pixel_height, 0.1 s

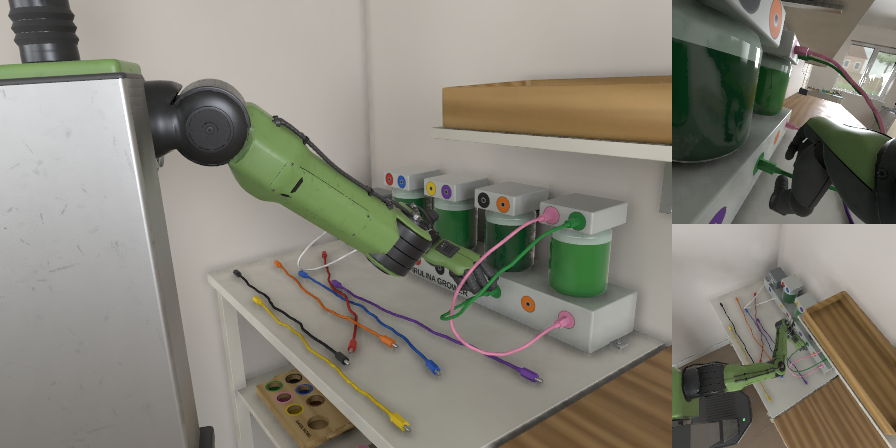R 276 451 973, 45 90 1, 54 -26 -80, 14, tips 18 26 106, 17 68 107, 6 43 74, -10 41 66. Base. Camera 508, -2 28 96, 100 6 0

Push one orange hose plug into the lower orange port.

R475287068500487496501t500500500i501500500m500500500r500500500 B500500500
